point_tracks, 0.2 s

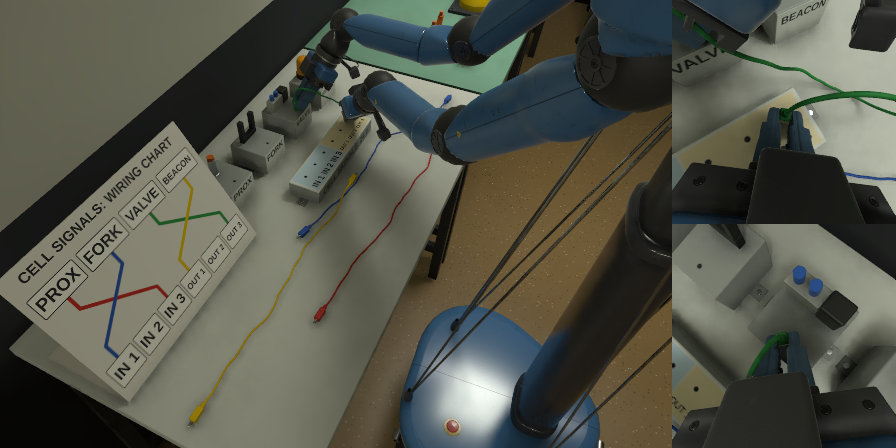R -92 -312 1331, -52 71 48, -41 -69 59, 12. L 37 -278 1323, -26 5 97, 91 -31 26, 12. Base. Camera 886, -1 -65 -76
0: (322.9, 61.4, 1.274)
1: (301.5, 105.1, 1.322)
2: (297.0, 98.2, 1.341)
10: (364.0, 101.0, 1.207)
11: (355.1, 112.5, 1.327)
12: (343.8, 115.8, 1.319)
base: (0.000, 0.000, 0.000)

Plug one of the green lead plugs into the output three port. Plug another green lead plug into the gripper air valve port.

0: (322.7, 61.4, 1.273)
1: (302.4, 106.6, 1.317)
2: (295.9, 96.7, 1.344)
10: (363.9, 101.0, 1.206)
11: (357.5, 111.8, 1.328)
12: (341.2, 116.5, 1.316)
